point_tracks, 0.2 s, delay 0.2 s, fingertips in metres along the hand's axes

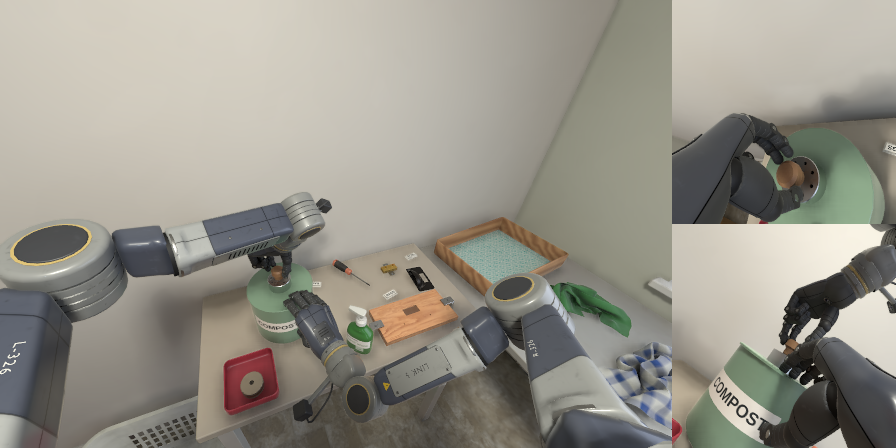R -96 221 627, -47 9 88, -34 -94 -8, 62, tips 15 8 125, 21 85 125, 4 86 125, -12 86 122, -27 88 109. L -144 110 651, 0 81 58, 82 33 -47, 33, tips 15 -22 124, 24 -71 125, 6 -71 125, -9 -40 65, -21 -38 58. Base. Camera 660, 0 -82 -58
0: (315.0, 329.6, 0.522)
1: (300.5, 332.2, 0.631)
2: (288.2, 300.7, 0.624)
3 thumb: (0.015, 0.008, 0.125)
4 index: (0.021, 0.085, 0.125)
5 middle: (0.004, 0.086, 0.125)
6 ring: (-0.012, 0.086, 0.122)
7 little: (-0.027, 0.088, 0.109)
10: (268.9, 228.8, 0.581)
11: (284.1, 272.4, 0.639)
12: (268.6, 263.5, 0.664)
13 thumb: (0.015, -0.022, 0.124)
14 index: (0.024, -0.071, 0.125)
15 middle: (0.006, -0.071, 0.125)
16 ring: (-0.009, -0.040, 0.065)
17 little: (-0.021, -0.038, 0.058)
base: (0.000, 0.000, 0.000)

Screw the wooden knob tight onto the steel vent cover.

0: (314.8, 330.9, 0.528)
1: (300.0, 332.1, 0.635)
2: (289.8, 306.6, 0.632)
4 index: (0.021, 0.078, 0.125)
5 middle: (0.005, 0.069, 0.123)
7 little: (-0.027, 0.087, 0.109)
10: (269.5, 229.3, 0.582)
11: (286.6, 267.5, 0.654)
12: (266.4, 269.7, 0.648)
13 thumb: (0.015, -0.026, 0.124)
14 index: (0.024, -0.068, 0.125)
15 middle: (0.006, -0.067, 0.125)
16 ring: (-0.010, -0.040, 0.066)
17 little: (-0.021, -0.039, 0.059)
